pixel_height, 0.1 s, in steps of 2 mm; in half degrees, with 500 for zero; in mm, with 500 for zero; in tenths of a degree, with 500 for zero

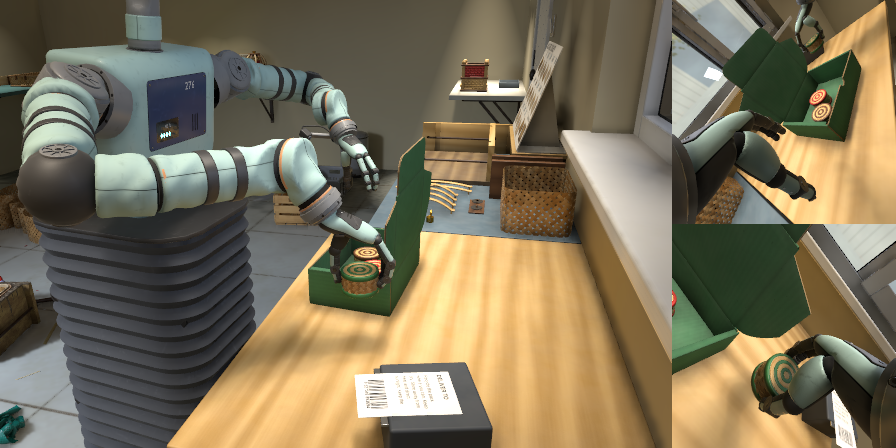R 28 365 737, 1 100 0, 99 -1 -15, 52, tips 12 7 104, 18 72 105, 3 72 105. L 43 344 1155, 10 98 -14, -56 17 81, 76, tips 13 5 104, 18 -84 105, 3 -83 105. Base. Camera 1279, -1 35 94, 100 2 0

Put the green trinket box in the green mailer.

R331269457501498501485t500511499i499494500m500496499 L357184468500500500499t500500500i500500500m500500500 B500500500
